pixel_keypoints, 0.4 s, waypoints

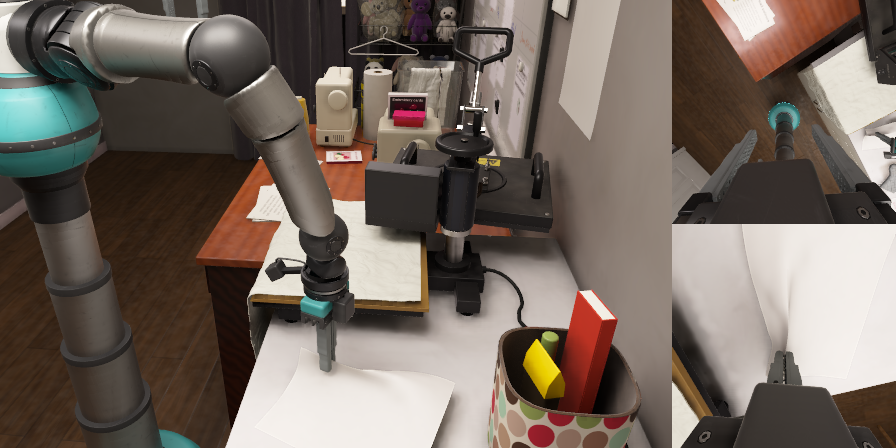R -13 217 882, 2 88 48, -48 43 -77, 2. L -298 -400 1121, 1 88 47, 84 25 -49, 80. Camera 1583, -1 -88 -47

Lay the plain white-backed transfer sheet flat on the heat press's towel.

R472526476477617482473633474 L343121500
